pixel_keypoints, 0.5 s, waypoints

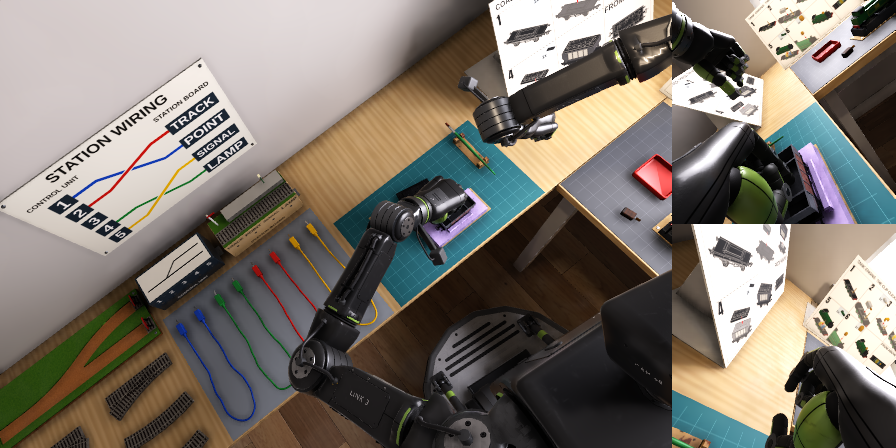R 388 -188 997, 19 30 93, 82 -57 1, 14, tips 17 26 106, 17 68 108, 6 43 74, -10 40 66, -22 39 59. L 255 -31 1039, 34 17 93, -73 67 14, 0, tips 21 -44 80, 17 -51 125, 6 -43 74, -10 -40 66, -22 -39 60. Base. Camera 1825, -16 -33 -93

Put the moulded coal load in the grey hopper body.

R695319500678370500689358500t500501500i500500500m500500499r500500500l500500500 L609452478613476480619467480t500500500i501504499m500500500r500500500l500500500 B500500500
